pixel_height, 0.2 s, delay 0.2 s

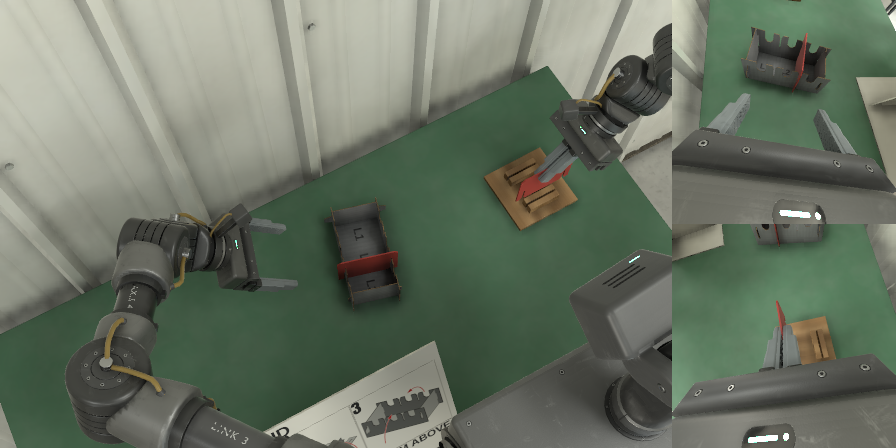R 284 1296 644, -57 76 -31, -47 0 88, 1. L -148 1321 514, 73 67 16, 21 0 -98, 90. Camera 1423, -4 92 40, 100 5 0

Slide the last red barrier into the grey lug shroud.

R488178156500510500499 L281256101
